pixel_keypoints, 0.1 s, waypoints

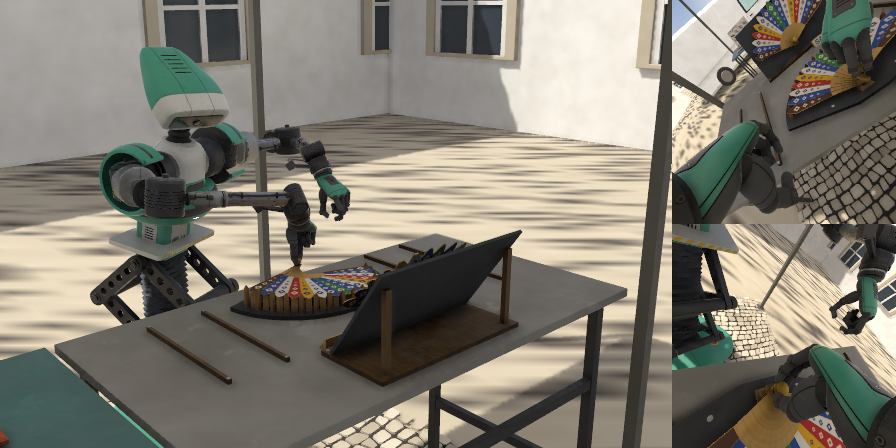R -110 94 2098, 0 96 28, 6 -28 96, 13, tips 15 34 123, 24 60 124, 6 64 125, -9 41 57, -21 41 52. L -11 -11 2311, 2 96 28, -65 -20 73, 17, tips 17 -24 107, 17 -69 108, 7 -43 74, -10 -40 66, -21 -39 60. Base. Camera 757, -1 -96 -28

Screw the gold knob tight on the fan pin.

R459487501457551505462548497t502516494i498493498m499488495r499502498l501499501 L494435500i500500500m500500500l500500500 B500500500
